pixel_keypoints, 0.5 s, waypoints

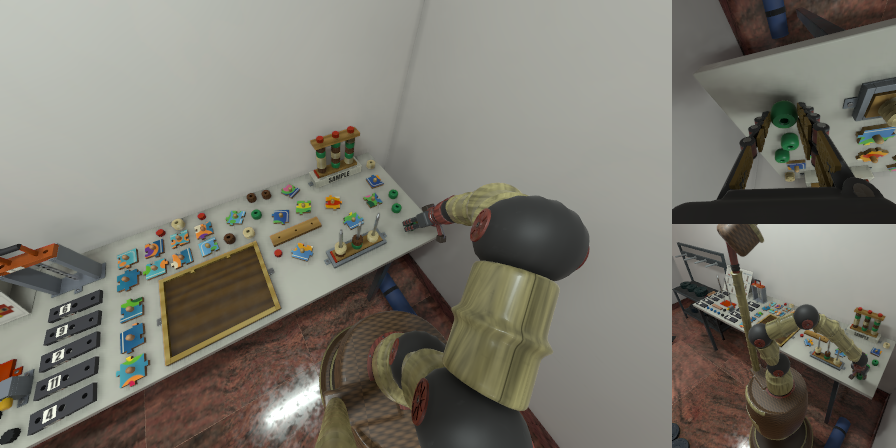R 323 2 942, -13 17 98, -95 25 -17, 42. Base. Head -9 56. Camera 829, 0 -56 -83

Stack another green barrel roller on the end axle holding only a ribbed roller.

R582460316571472341559479338 B500500500
